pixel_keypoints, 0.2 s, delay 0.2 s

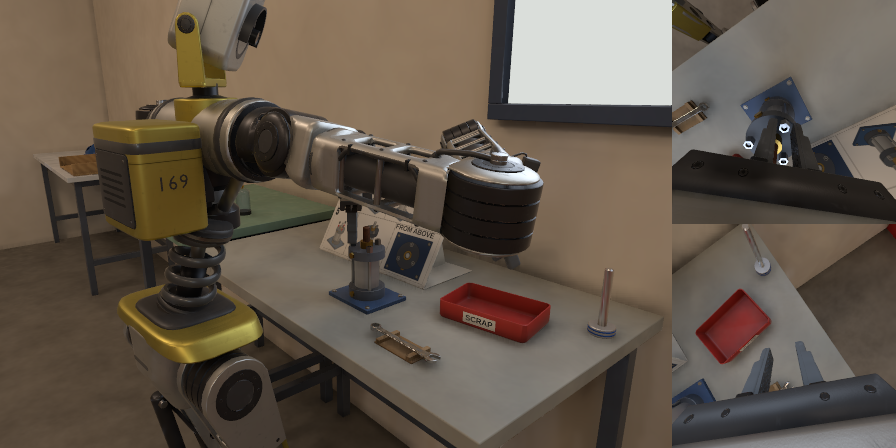R 281 54 820, 41 84 35, 28 25 -93, 32. L 38 28 1126, 2 96 26, 8 -26 96, 20. Base. Camera 473, -2 -96 -26

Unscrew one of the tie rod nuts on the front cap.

R644454500657540500676554500 L515442501516515501515523501 B500500500
